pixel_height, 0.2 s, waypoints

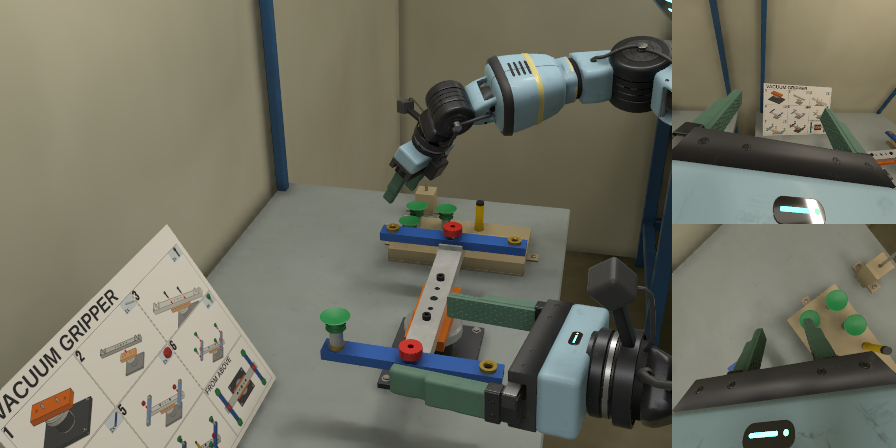R 88 659 1319, -37 86 34, 67 0 74, 54. L 60 388 506, -89 8 45, 46 9 88, 110. Base. Camera 825, -2 48 88, 100 5 0

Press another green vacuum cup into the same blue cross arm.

R404194137501506501500 L435340437 B500500500
